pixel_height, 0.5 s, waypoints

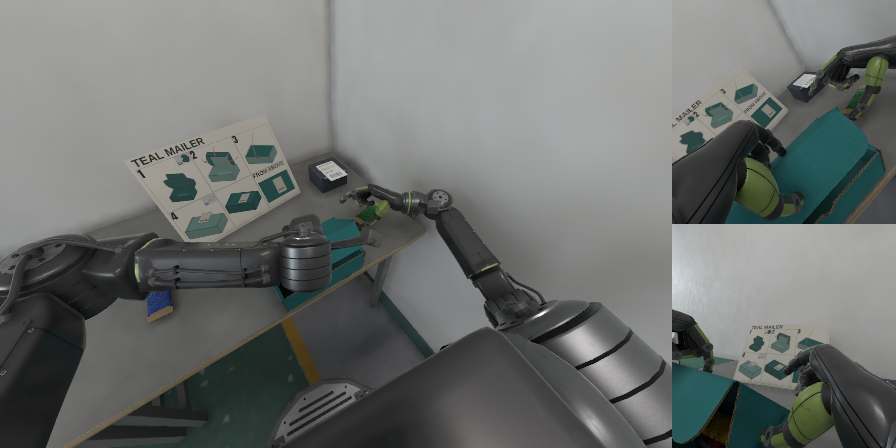R 46 433 440, -81 52 -25, -56 -59 59, 50, tips 15 2 124, 15 90 125, 6 44 74, -10 40 66, -21 39 59. L -45 414 311, 4 97 24, 26 22 -94, 33, tips 16 -14 125, 15 -80 125, 6 -44 69, -10 -41 62, -21 -40 56. Base. Camera 576, 0 74 68, 100 0 0

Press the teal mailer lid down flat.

R345200128520531494468t500522500i500477500m500500500r500500499l500500500 L317252140531506524479t500491499i500509500m500500499r500500500l500500499 B500500500
